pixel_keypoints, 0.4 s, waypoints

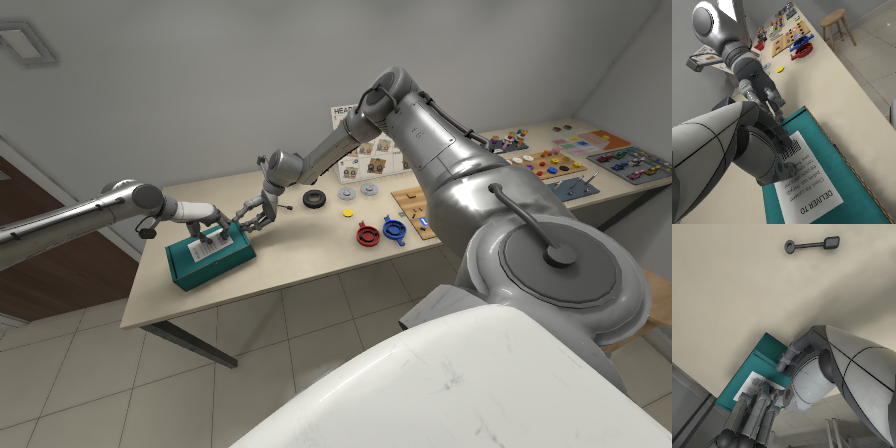R -298 -3 705, -80 57 -17, 20 53 83, 27, tips 15 26 134, 25 69 134, 6 70 133, -11 44 71. L -365 41 681, -2 66 75, -82 42 -39, 24, tips 15 -30 135, 26 -71 135, 6 -70 135, -11 -43 71. Base. Camera 630, 0 -65 -76

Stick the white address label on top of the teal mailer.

R440465506400484478416508533t499494500i506544498m503544503r500500499 L360472485367522481387509492t499507500i500489500m501482502r500500499 B500500500
